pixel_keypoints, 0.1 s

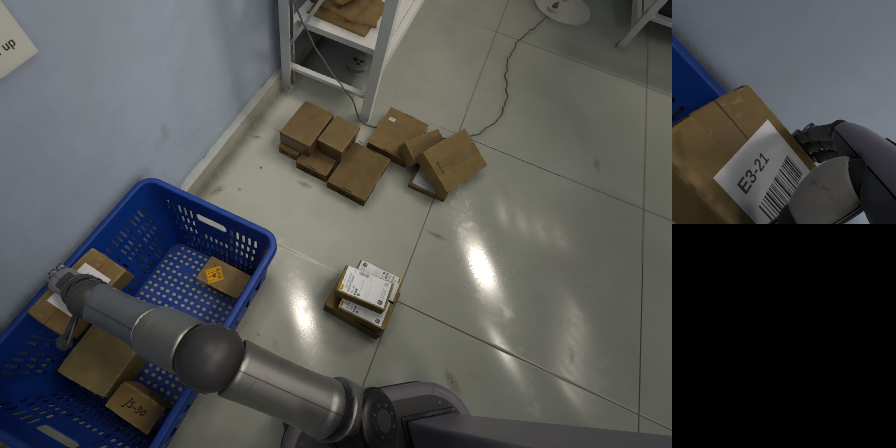R -565 149 758, -27 34 90, -84 -55 -4, 81, tips 13 -15 101, 18 90 103, 4 87 106, -11 92 100. Base. Camera 1104, 10 -45 -89

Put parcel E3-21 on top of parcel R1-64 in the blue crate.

R198624486250658479213628491t498508502i499490503m500488501r500500500 B500500500
